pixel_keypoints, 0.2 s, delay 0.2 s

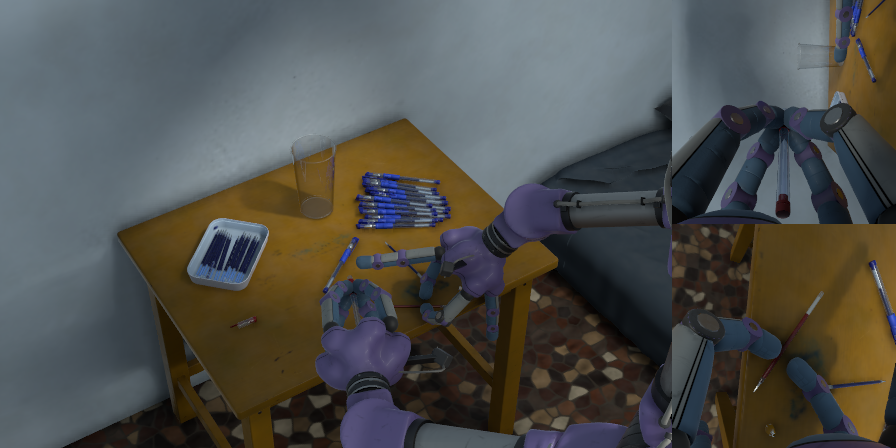R 150 138 1927, -61 58 54, 2 -67 74, 16, tips 0 -17 163, 143 0 160, 0 18 163, -146 0 158. L 26 104 1659, -9 -64 76, 74 47 48, 4, tips 0 11 178, 11 0 179, 0 -12 178, -13 0 178. Camera 1420, -3 -73 -68

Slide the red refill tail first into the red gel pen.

R632561501586631501585608501t500501500i503500497m500500500r500500500 L525691500521608499512599501t497479486i470501479m501527481r530500478
